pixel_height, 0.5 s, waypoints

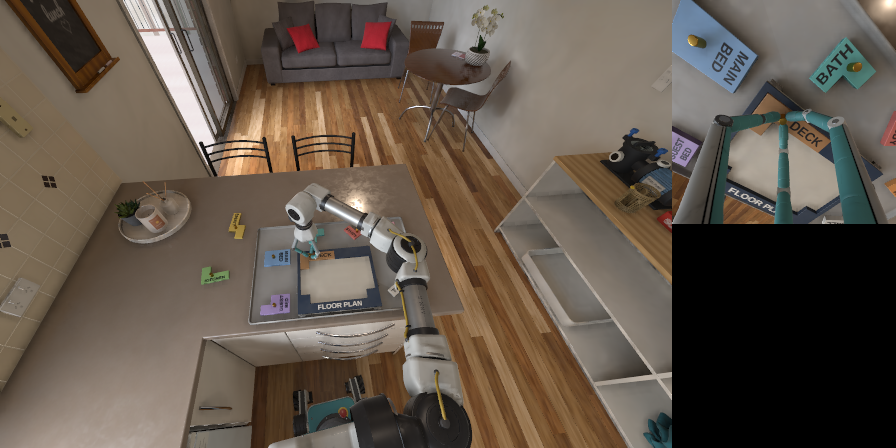R -107 919 535, 3 100 -1, 97 -2 25, 11, tips 0 -13 199, 9 4 200, -10 5 200. Base. Camera 960, 0 80 60, 100 0 0

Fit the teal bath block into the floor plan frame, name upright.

R309251059500500500513t500495500i507505500m494504499
